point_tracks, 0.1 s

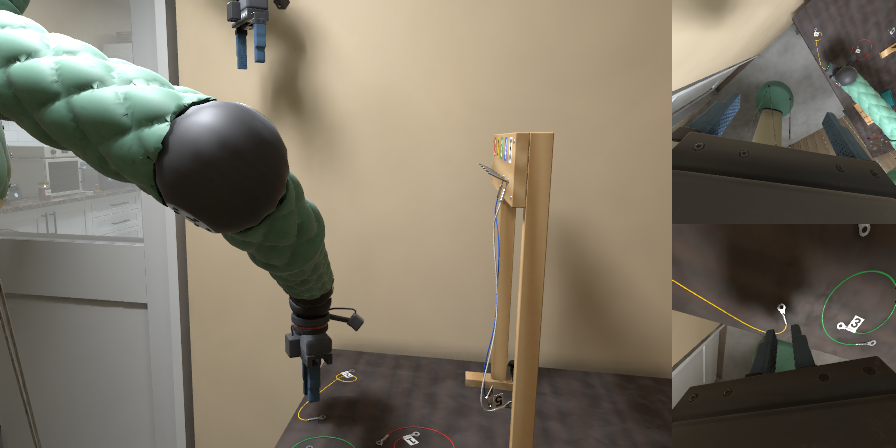R -46 311 981, 0 99 16, 33 15 -93, 20. L -183 -350 1129, 0 99 16, 45 15 -88, 110. Camera 522, 0 -99 -16
0: (309.7, 328.7, 0.962)
1: (307.3, 385.7, 1.000)
2: (313.5, 395.3, 0.962)
10: (248.3, 0.2, 1.110)
11: (259.5, 55.2, 1.072)
12: (240.6, 63.0, 1.187)

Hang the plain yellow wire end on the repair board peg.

0: (310.2, 337.9, 0.963)
1: (307.2, 394.5, 1.000)
2: (314.0, 404.4, 0.963)
10: (248.3, 0.2, 1.110)
11: (259.6, 55.2, 1.072)
12: (240.6, 63.1, 1.187)
